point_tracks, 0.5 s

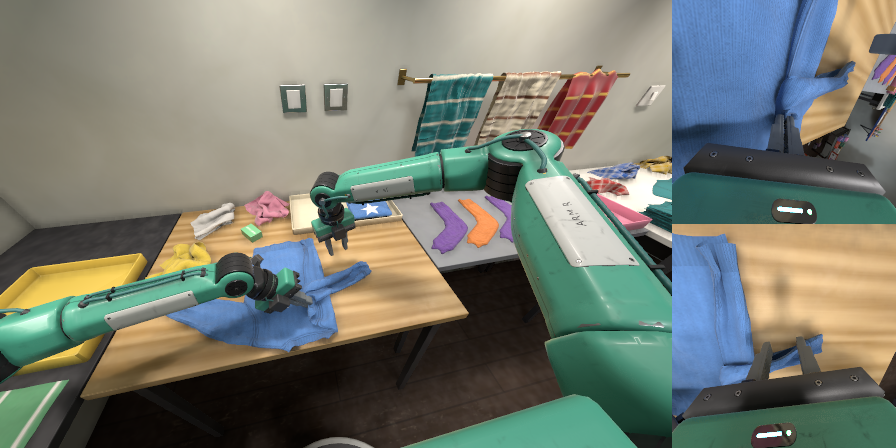R 5 73 680, 13 74 66, 91 -36 23, 36. L -79 205 592, 62 48 62, 73 -63 -25, 3. Base. Head -12 38. Camera 1341, 0 -78 -62
0: (331.4, 217.2, 0.600)
1: (328.3, 250.7, 0.673)
2: (345.1, 243.6, 0.686)
10: (268.7, 286.7, 0.518)
11: (308.3, 298.2, 0.589)
12: (302.2, 302.9, 0.595)
base: (0.000, 0.000, 0.000)
head: (-0.208, 0.670)

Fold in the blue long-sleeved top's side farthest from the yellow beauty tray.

0: (359.7, 221.9, 0.586)
1: (349.6, 257.2, 0.652)
2: (367.2, 249.5, 0.673)
10: (268.7, 286.7, 0.518)
11: (308.1, 298.4, 0.590)
12: (302.6, 302.7, 0.595)
